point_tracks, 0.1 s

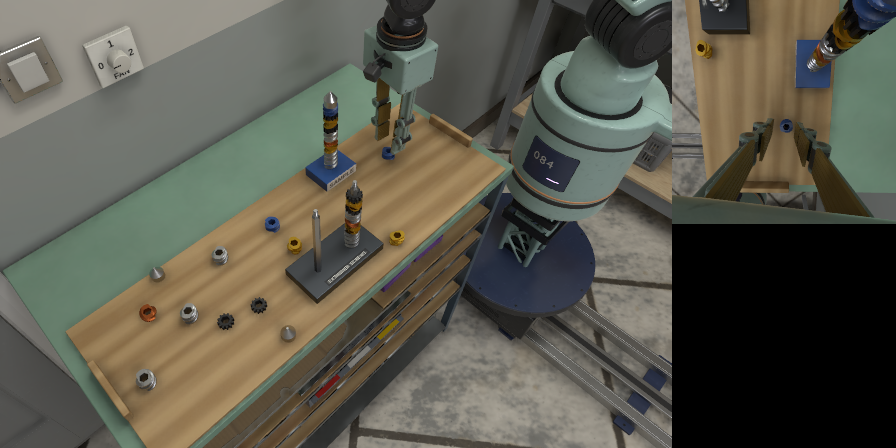R 118 -192 1116, 1 61 79, -59 -64 49, 42. Camera 858, 0 -60 -80
0: (394.2, 89.9, 1.021)
1: (398.8, 142.9, 1.101)
2: (380.3, 126.9, 1.132)

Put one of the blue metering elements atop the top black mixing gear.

0: (395.3, 89.7, 1.028)
1: (399.3, 142.1, 1.109)
2: (381.1, 126.0, 1.139)
